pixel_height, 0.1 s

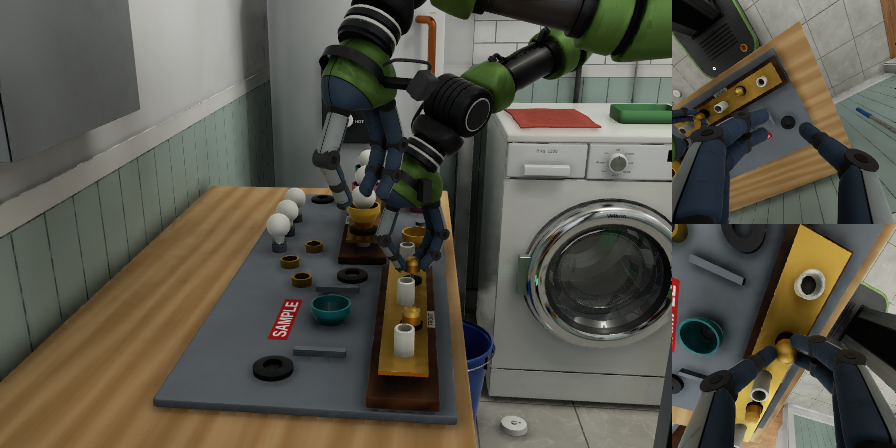R 105 380 926, 0 100 0, 93 0 37, 15, tips 0 -16 145, 12 15 146, -12 17 147. L 22 199 687, 0 100 0, -67 0 -75, 33, tips 0 25 145, 12 -25 147, -12 -25 147. Base. Camera 470, 0 33 94, 100 1 0

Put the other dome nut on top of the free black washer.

R409264080500500500485t500510496i500492497m500491497 L359188270500500500501t500500500i500500500m500500500 B500500500
